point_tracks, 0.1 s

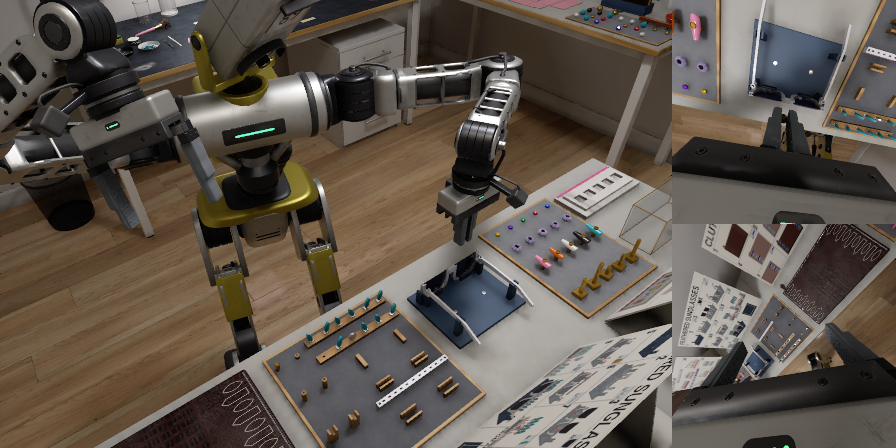R -198 -23 593, 35 87 34, -92 25 30, 110. L 239 23 940, 5 75 66, -82 41 -40, 8. Base. Camera 799, -5 -75 -66
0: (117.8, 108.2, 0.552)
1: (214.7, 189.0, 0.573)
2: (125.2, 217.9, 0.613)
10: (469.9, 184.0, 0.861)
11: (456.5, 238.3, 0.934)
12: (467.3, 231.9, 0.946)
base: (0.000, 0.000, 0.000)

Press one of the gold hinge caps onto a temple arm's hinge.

0: (117.7, 108.1, 0.552)
1: (214.5, 189.0, 0.573)
2: (125.0, 217.8, 0.613)
10: (487.4, 178.1, 0.875)
11: (474.8, 231.0, 0.950)
12: (482.1, 226.6, 0.958)
